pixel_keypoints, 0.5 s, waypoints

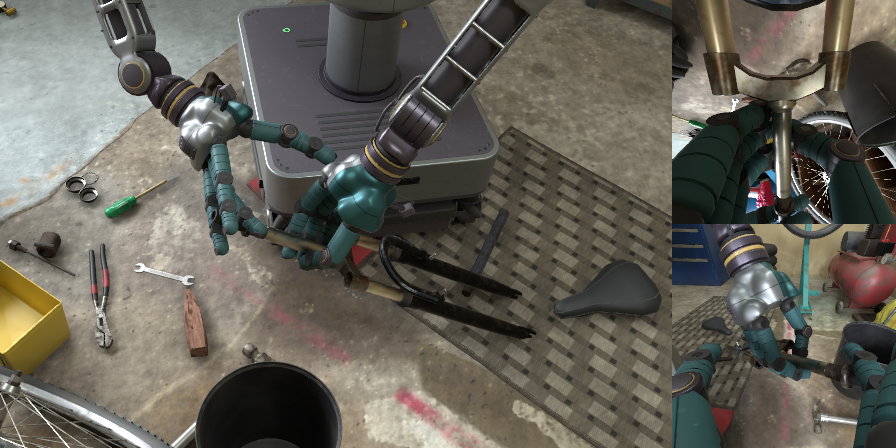R -87 -66 1343, 78 62 -8, -54 60 -59, 197, tips 0 -116 232, 37 164 207, 0 109 236, -37 164 206. L -52 58 1392, -54 67 51, 18 69 -70, 0, tips 0 11 231, 37 -5 234, 0 -11 235, -37 -3 233. Camera 1402, 7 -64 -76

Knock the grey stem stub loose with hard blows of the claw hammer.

R397383496478402504408498495t500499500i500500500m500532484r500491508 L509478500476549499474535502t500484492i500510496m500511496r500505498
